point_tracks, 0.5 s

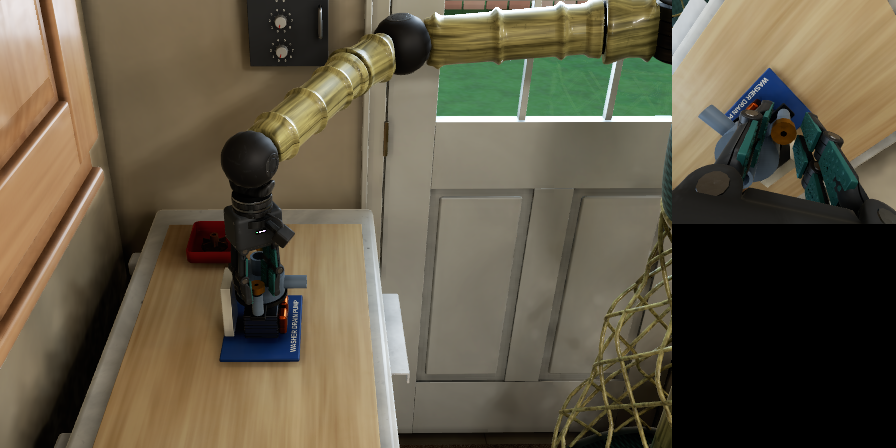R -132 100 1254, -1 86 51, -87 25 -43, 36. Base. Camera 1738, 0 -86 -51
0: (252.3, 221.1, 1.192)
1: (271.0, 278.0, 1.266)
2: (240.4, 287.5, 1.242)
base: (0.000, 0.000, 0.000)

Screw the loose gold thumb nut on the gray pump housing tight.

0: (251.9, 220.2, 1.193)
1: (259.7, 272.6, 1.278)
2: (251.3, 292.0, 1.230)
